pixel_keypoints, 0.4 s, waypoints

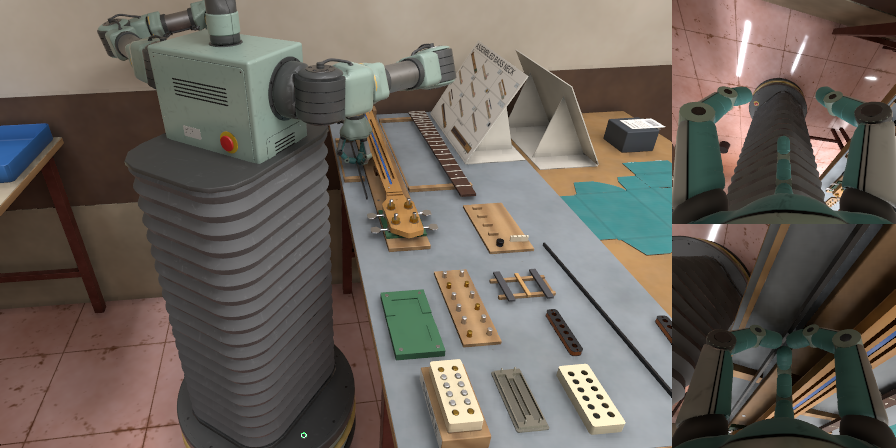R 66 -188 1559, 7 83 55, 99 -11 4, 7, tips 0 -11 133, 10 6 133, -10 6 133. L -344 -414 1606, 3 84 54, 67 -42 61, 80, tips 0 48 147, 42 -24 146, -41 -24 146. Base. Camera 709, -2 -84 -55

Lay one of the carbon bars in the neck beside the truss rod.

R518352500518408500524406500t500500499i493496498m506496499 L385245500402298498379308502t500500500i500500500m500500500 B500500500
